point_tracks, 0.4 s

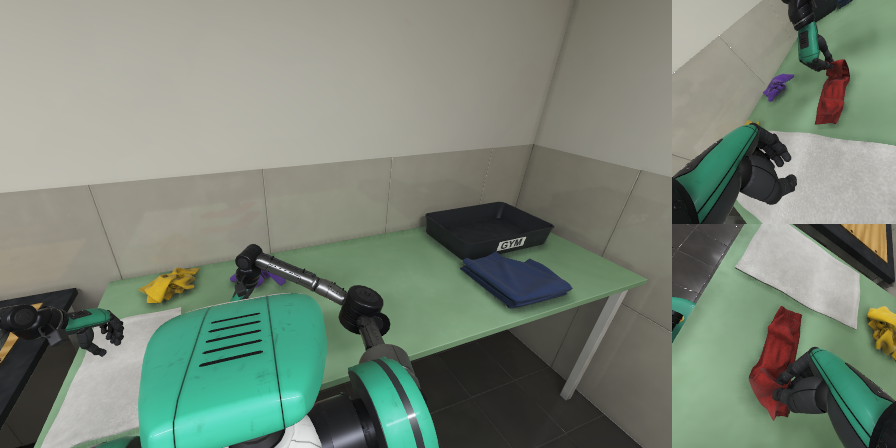R -242 294 938, 44 79 42, -90 41 16, 0, tips 19 43 125, 23 59 128, 1 50 126, -12 47 122, -27 49 109. L -567 303 782, 2 86 52, -42 48 -77, 19, tips 15 -30 124, 21 -64 125, 4 -64 126, -13 -64 121, -28 -66 109. Base. Camera 774, 1 -89 -45
0: (230.7, 293.3, 0.888)
1: (256.9, 320.1, 0.936)
2: (251.2, 322.5, 0.940)
3: (0.019, 0.043, 0.125)
4: (0.023, 0.059, 0.128)
5: (0.001, 0.050, 0.126)
6: (-0.012, 0.047, 0.122)
7: (-0.027, 0.049, 0.109)
10: (87.0, 310.4, 0.720)
11: (100.0, 350.8, 0.767)
12: (115.3, 338.6, 0.797)
13: (0.015, -0.030, 0.124)
14: (0.021, -0.064, 0.125)
15: (0.004, -0.064, 0.126)
16: (-0.013, -0.064, 0.121)
17: (-0.028, -0.066, 0.109)
base: (0.000, 0.000, 0.000)

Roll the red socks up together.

0: (217.8, 302.6, 0.884)
1: (250.4, 322.9, 0.939)
2: (245.3, 326.5, 0.942)
3: (0.020, 0.080, 0.104)
4: (0.019, 0.032, 0.116)
5: (0.005, 0.039, 0.120)
6: (-0.013, 0.047, 0.122)
7: (-0.028, 0.049, 0.109)
10: (86.9, 310.4, 0.720)
11: (99.9, 350.8, 0.767)
12: (115.2, 338.7, 0.797)
13: (0.015, -0.029, 0.124)
14: (0.021, -0.063, 0.125)
